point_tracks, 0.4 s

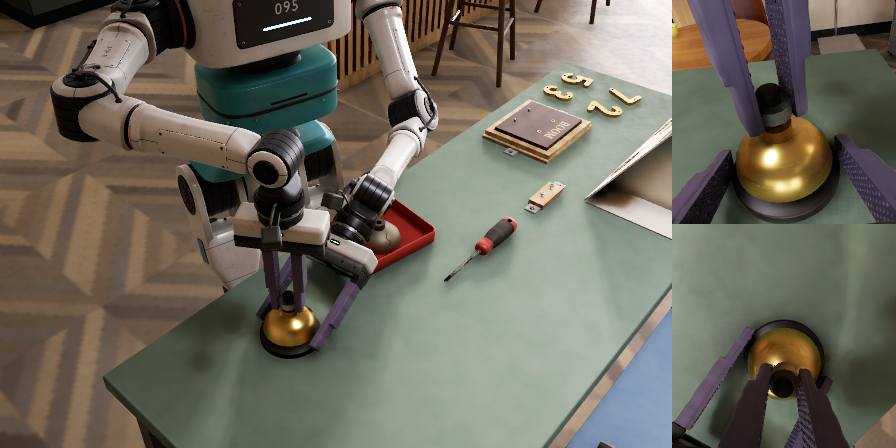R -73 117 1049, 2 78 63, -98 -11 17, 25. L -72 164 1088, -51 82 -26, -80 -36 47, 98. Base. Camera 1677, -1 -78 -63
0: (282.0, 239.5, 0.974)
1: (301.5, 301.4, 1.046)
2: (273.1, 297.5, 1.053)
10: (328.6, 263.3, 1.119)
11: (261.5, 310.6, 1.116)
12: (319.0, 342.5, 1.060)
base: (0.000, 0.000, 0.000)

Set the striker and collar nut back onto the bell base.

0: (282.1, 241.1, 0.976)
1: (293.5, 301.8, 1.049)
2: (281.1, 299.8, 1.053)
10: (328.7, 263.2, 1.119)
11: (264.0, 311.9, 1.114)
12: (316.7, 341.0, 1.063)
